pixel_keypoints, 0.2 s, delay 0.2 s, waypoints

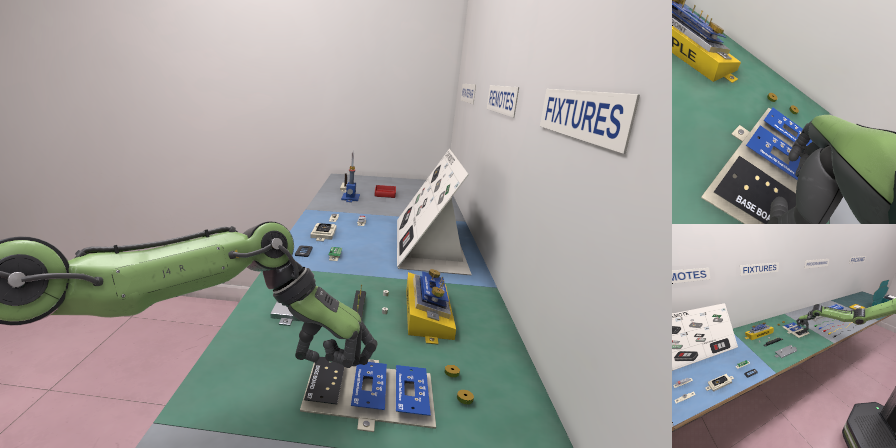R -3 222 697, -4 95 30, 99 8 -12, 30, tips 16 16 107, 16 78 107, 6 44 74, -10 40 66. Base. Camera 475, 4 -95 -31

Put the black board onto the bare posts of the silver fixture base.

R492633521474730519505735521t500500500i500500500m500501500r500500500 B499500500
